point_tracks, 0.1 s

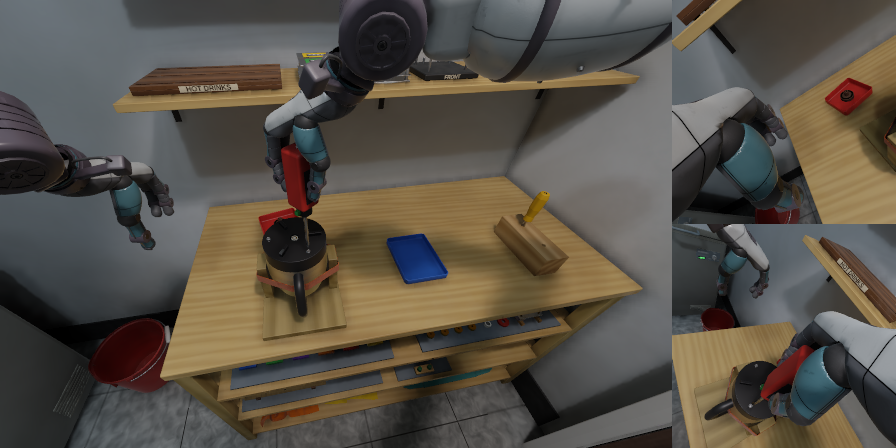R -58 -66 438, 1 76 65, -78 -39 48, 35, tips 23 31 153, 30 87 155, 5 87 154. L -354 -1 509, 1 74 68, 18 67 -73, 74, tips 21 -11 153, 30 -105 155, 6 -105 155. Base. Head -10 42. Camera 618, 0 -74 -67
0: (291.9, 109.9, 0.361)
1: (312.6, 189.6, 0.425)
2: (289.0, 179.0, 0.452)
3: (0.023, 0.031, 0.153)
4: (0.030, 0.087, 0.155)
5: (0.005, 0.087, 0.154)
10: (119.6, 168.6, 0.428)
11: (145.9, 239.3, 0.475)
12: (161.6, 207.5, 0.543)
13: (0.021, -0.011, 0.153)
14: (0.030, -0.105, 0.155)
15: (0.006, -0.105, 0.155)
base: (0.000, 0.000, 0.000)
head: (-0.173, 0.734)

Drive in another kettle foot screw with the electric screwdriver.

0: (290.1, 97.1, 0.371)
1: (304.6, 176.4, 0.437)
2: (292.2, 167.5, 0.461)
3: (0.025, 0.069, 0.139)
4: (0.029, 0.060, 0.147)
5: (0.005, 0.074, 0.149)
10: (119.2, 168.7, 0.427)
11: (145.6, 239.5, 0.474)
12: (161.4, 207.6, 0.542)
15: (0.006, -0.105, 0.154)
head: (-0.176, 0.734)
